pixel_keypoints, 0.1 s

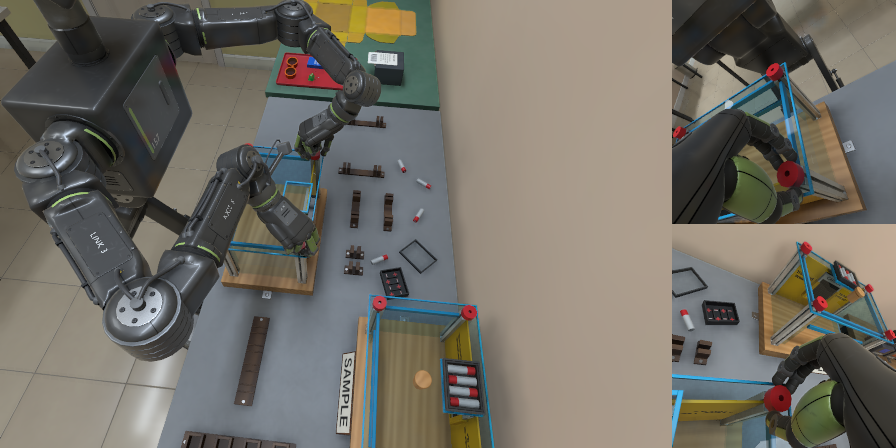R -81 43 784, -3 55 83, 84 47 -28, 24, tips 13 27 124, 24 67 125, 6 65 125, -10 42 56, -22 41 51. L -54 -188 936, -2 55 84, 99 -8 8, 24, tips 14 -27 124, 25 -66 126, 6 -66 126, -10 -43 56, -22 -42 51. Base. Camera 892, 3 -55 -83

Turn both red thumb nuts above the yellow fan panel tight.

R459480502451526496473531507t500498500i500501500m500502500r500500500l501500500 L477336502488385508470396495t500504500i499495499m500495499r500500503l500501503 B500500500
